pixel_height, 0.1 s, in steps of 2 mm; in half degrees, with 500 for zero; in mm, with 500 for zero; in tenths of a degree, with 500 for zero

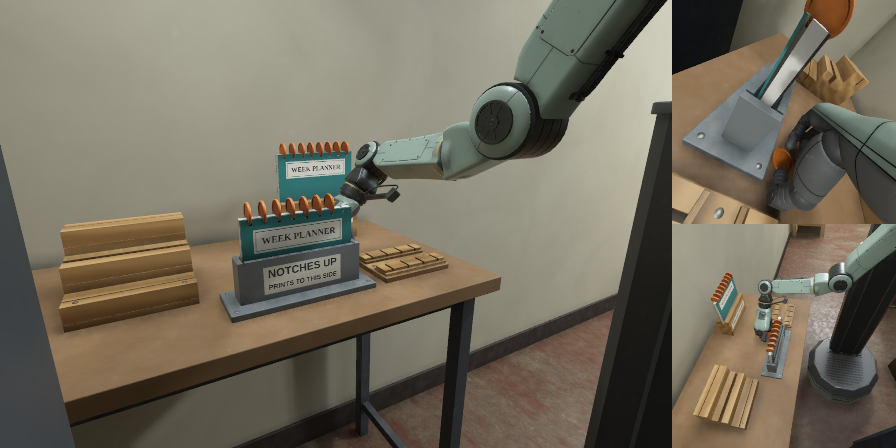R -19 314 747, 0 100 0, -92 0 -39, 20, tips 22 29 129, 23 83 130, 8 52 90, -13 48 79. Base. Camera 1112, 0 27 96, 100 1 0

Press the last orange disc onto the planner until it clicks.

R327269399500500500496t500502500i500496501m500500499r500500500 B500500500
